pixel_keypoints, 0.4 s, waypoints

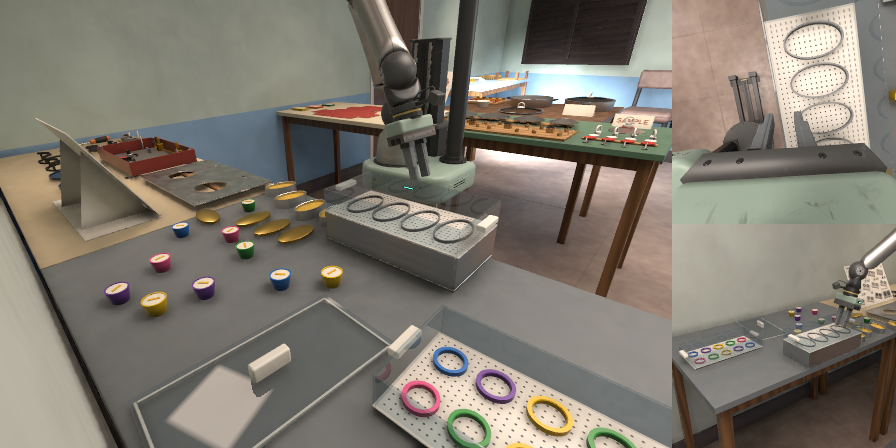R 189 -115 801, 25 95 18, -76 31 -58, 28. Base. Camera 405, -4 -90 -43

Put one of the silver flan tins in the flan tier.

R541332536562408535526414546
